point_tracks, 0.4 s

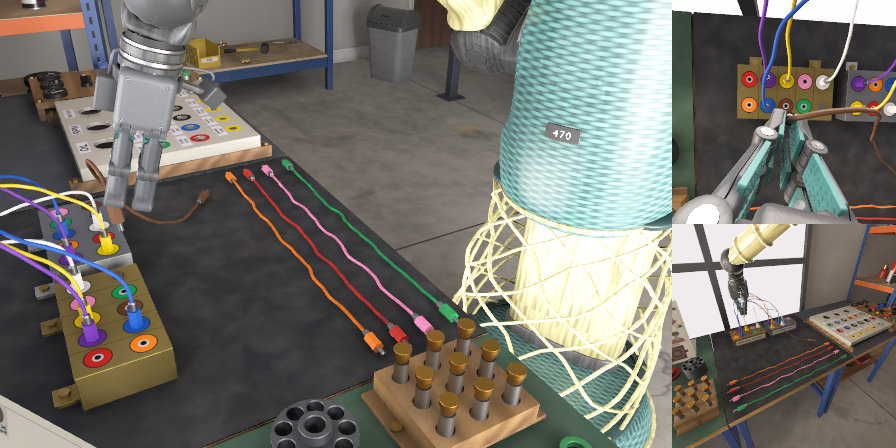R -234 -38 674, -29 86 43, -24 -50 83, 8. Base. Camera 531, 0 -86 -51
0: (145.6, 88.9, 0.623)
1: (128.8, 195.1, 0.663)
2: (130.0, 184.0, 0.686)
base: (0.000, 0.000, 0.000)

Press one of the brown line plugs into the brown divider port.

0: (156.4, 134.8, 0.672)
1: (133.7, 231.9, 0.704)
2: (130.4, 224.0, 0.719)
